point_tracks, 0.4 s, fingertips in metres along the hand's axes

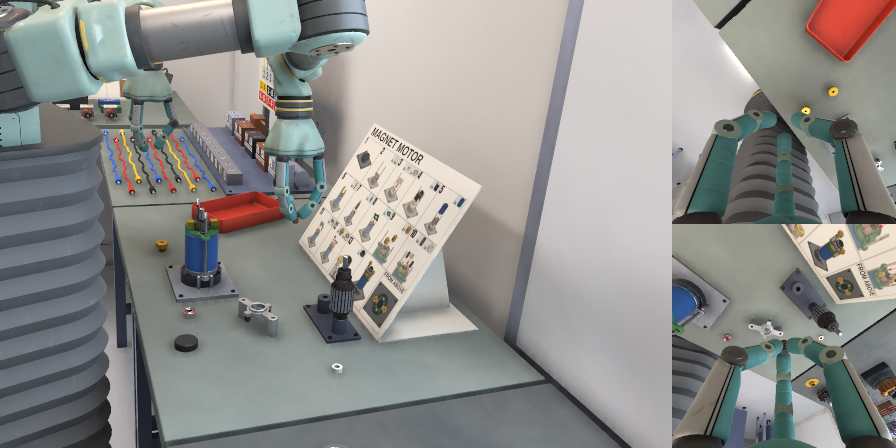R -67 -22 1127, -1 97 23, 59 19 -78, 6, tips 0 -10 146, 10 5 147, -10 5 147. L -380 -165 1406, -8 93 36, 95 -3 31, 21, tips 0 18 146, 16 -9 146, -17 -9 146. Base. Camera 1378, 8 -93 -36
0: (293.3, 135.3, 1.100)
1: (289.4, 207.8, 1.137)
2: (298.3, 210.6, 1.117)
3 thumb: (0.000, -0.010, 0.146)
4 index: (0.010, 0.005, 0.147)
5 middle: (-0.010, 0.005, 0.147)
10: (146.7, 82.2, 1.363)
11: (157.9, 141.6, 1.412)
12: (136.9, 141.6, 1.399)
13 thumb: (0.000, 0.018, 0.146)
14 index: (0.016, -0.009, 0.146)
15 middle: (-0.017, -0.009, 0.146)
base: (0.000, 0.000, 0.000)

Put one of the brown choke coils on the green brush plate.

0: (234.3, 121.2, 1.164)
1: (235.3, 191.6, 1.193)
2: (242.8, 192.3, 1.179)
3 thumb: (0.000, -0.007, 0.145)
4 index: (0.006, 0.003, 0.145)
5 middle: (-0.007, 0.003, 0.145)
10: (146.5, 82.2, 1.363)
11: (157.7, 141.6, 1.413)
12: (136.8, 141.6, 1.400)
15 middle: (-0.017, -0.009, 0.147)
